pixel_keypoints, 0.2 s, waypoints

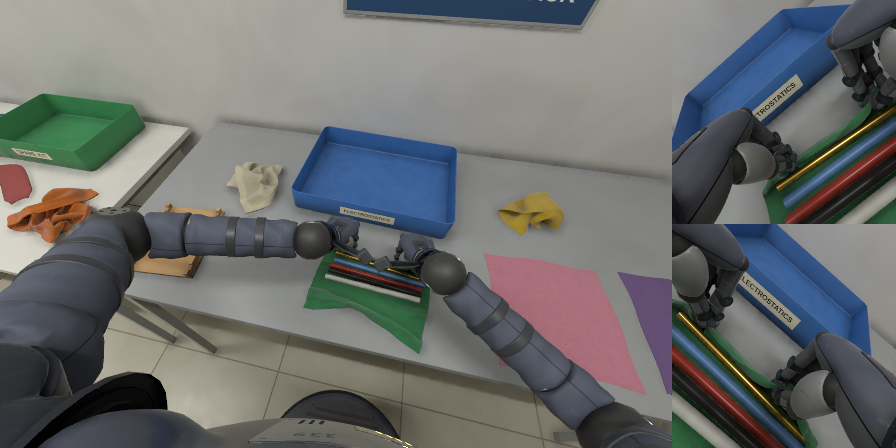R 161 96 689, -8 52 85, 7 -85 52, 0, tips 15 38 124, 21 49 125, 4 46 125, -12 47 122, -28 49 109. L 38 64 713, 12 56 82, -45 77 -46, 0, tips 17 -45 125, 22 -53 126, 4 -50 127, -12 -47 122, -28 -49 109. Base. Head 10 52. Camera 642, 0 -61 -79

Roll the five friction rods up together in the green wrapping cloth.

R578528482562563490562551489t501515494i499489495m500496498r500500500l500501500 L507500485511541491514532490t502468485i497521491m501512494r500500500l500500500 B500500500 E500500
